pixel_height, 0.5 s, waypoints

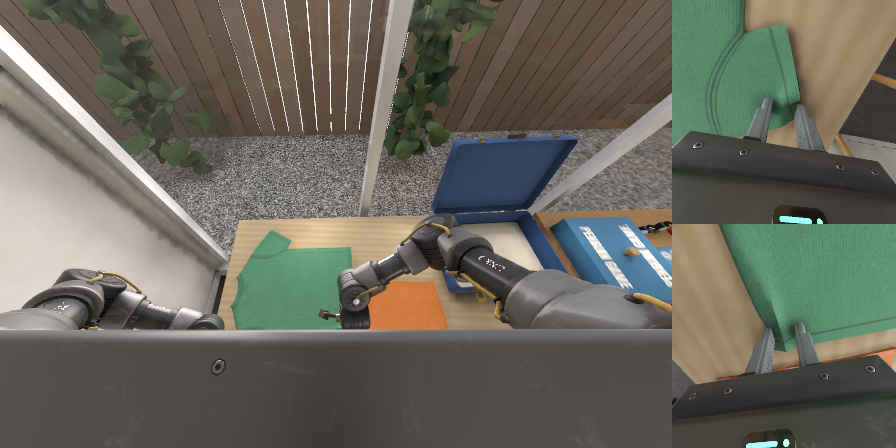R 47 824 107, 0 100 0, -3 0 100, 28. L -257 824 10, 0 100 -1, 3 -1 -100, 30. Base. Head 0 58. Camera 839, 0 85 53, 100 0 0

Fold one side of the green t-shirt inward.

R349324013500500500492 L254357014500500500490 B500500500
